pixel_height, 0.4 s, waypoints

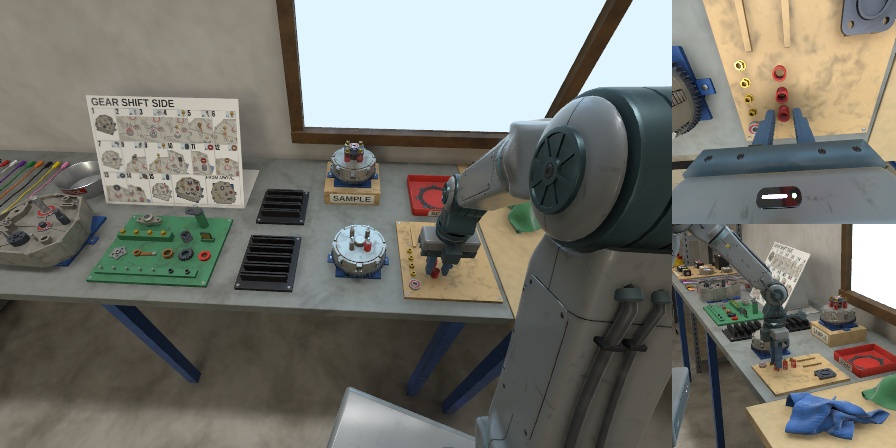R 234 577 406, 0 100 -1, 100 0 -6, 26. Base. Head 21 46. Camera 616, 0 72 69, 100 0 0

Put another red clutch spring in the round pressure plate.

R435269037500500500474 E499500
